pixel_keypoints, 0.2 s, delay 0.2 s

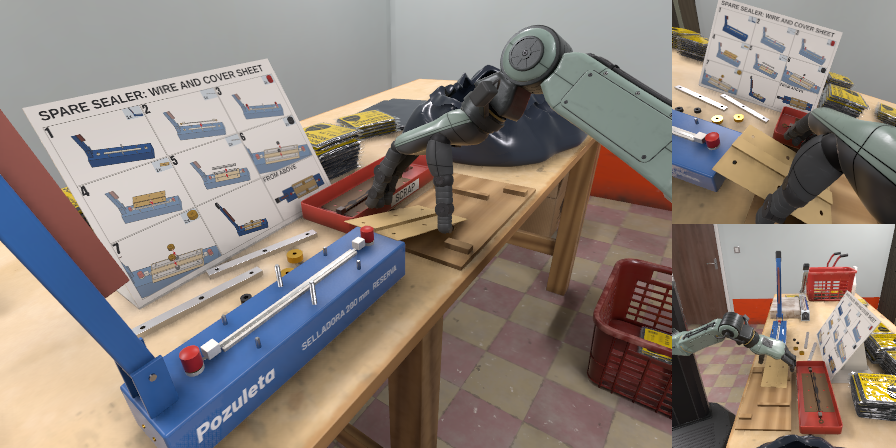R 112 -23 638, -18 95 25, -70 -30 65, 115, tips 20 -11 148, 27 123 150, 5 123 150, -17 124 146. Base. Camera 352, -9 -87 -48

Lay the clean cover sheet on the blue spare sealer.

R587378508608513505535474508t500500500i501500500m500500500r500500500 B500500500
